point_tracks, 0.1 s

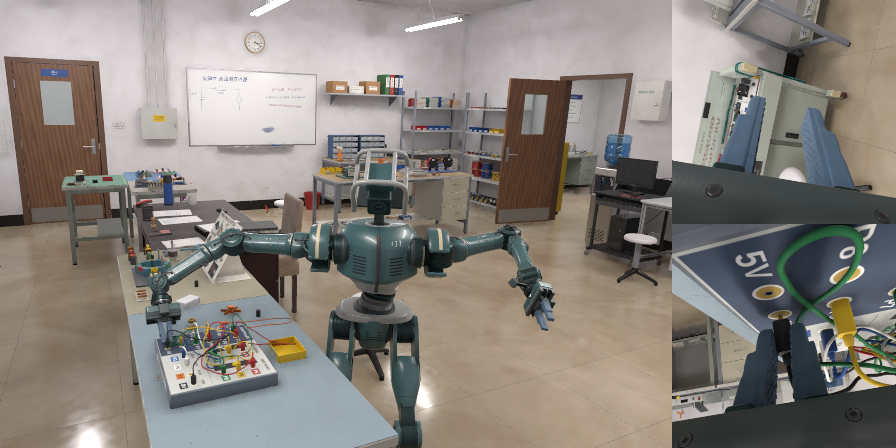R -561 385 1664, 30 82 -49, 90 -7 43, 12. L 627 291 1490, -8 56 -83, -20 80 56, 30. Base. Camera 846, 2 -97 -23
0: (161.4, 306.3, 1.723)
1: (161.0, 339.7, 1.657)
2: (171.0, 338.0, 1.671)
10: (535.6, 293.8, 1.589)
11: (542.3, 326.8, 1.503)
12: (549.6, 315.1, 1.476)
base: (0.000, 0.000, 0.000)

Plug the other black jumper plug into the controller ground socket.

0: (161.5, 310.5, 1.725)
1: (163.1, 343.8, 1.663)
2: (169.4, 342.7, 1.672)
10: (535.3, 293.8, 1.588)
11: (542.0, 326.7, 1.503)
12: (549.2, 315.1, 1.475)
